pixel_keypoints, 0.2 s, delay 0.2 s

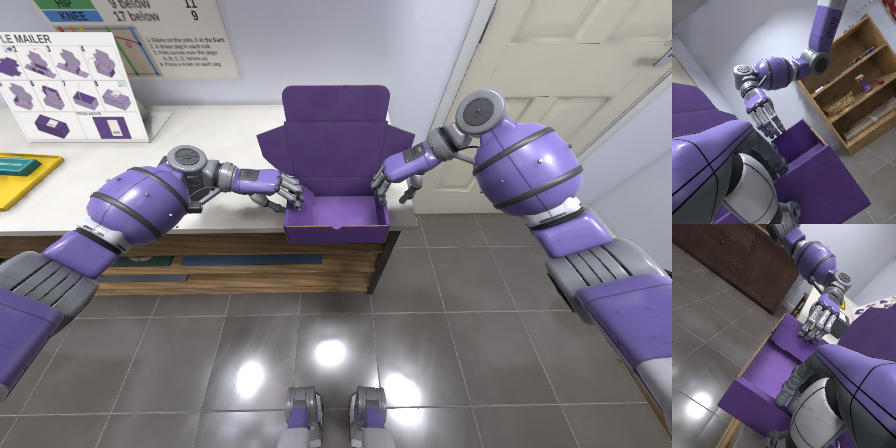R 135 -58 522, -1 56 83, -100 0 -2, 28, tips 15 26 124, 21 69 126, 3 69 125, -13 69 122. L -112 -40 548, 51 48 71, -86 29 42, 22, tips 16 -30 123, 21 -67 126, 4 -68 125, -13 -67 121. Base. Head 0 56. Camera 491, 0 -56 -83

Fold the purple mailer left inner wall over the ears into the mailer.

R569404518568464513544464514t500500500i499498500m499512504r500500500 L437431510452482517463480542t500498500i500506499m500501500r500502500 B500500500
